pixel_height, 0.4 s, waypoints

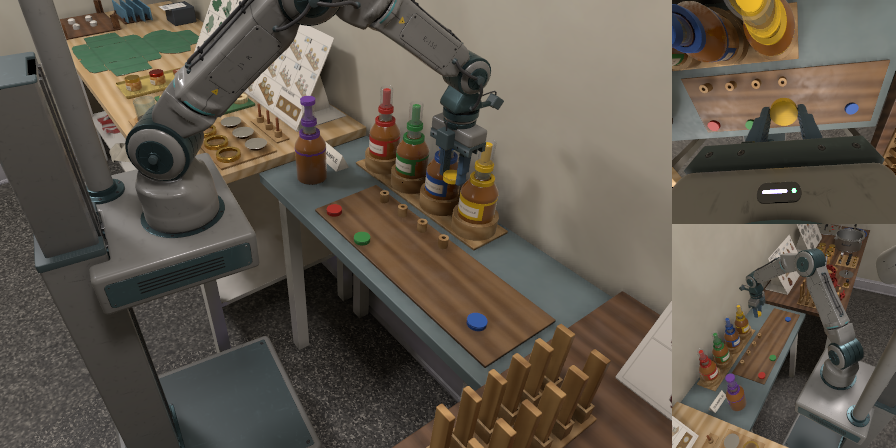R 236 604 944, 1 100 0, 55 0 -83, 38. Base. Camera 816, -1 61 79, 100 2 0

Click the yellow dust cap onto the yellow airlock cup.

R477135278500500500490 B500500500
